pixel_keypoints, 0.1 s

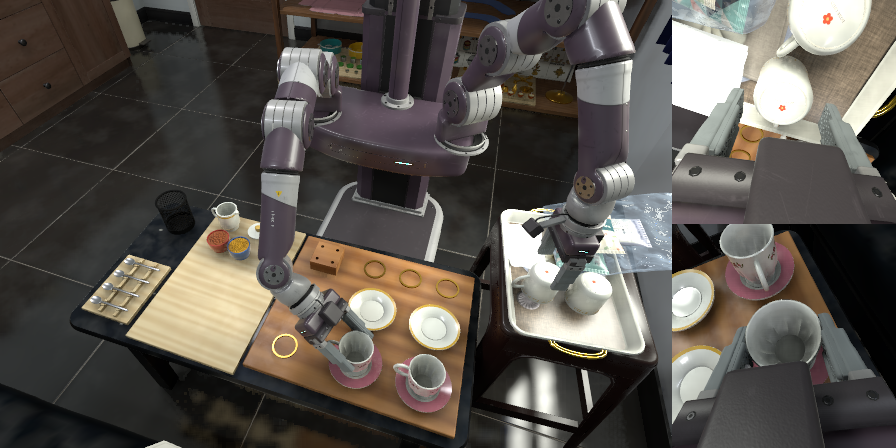R 39 246 780, 69 71 15, -52 62 -58, 67. L 436 86 802, 4 68 73, -6 73 -68, 78. Base. Camera 822, -1 -69 -73

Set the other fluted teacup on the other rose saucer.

R476626510527667504508711514 L734509515719598514704540513 B500500500
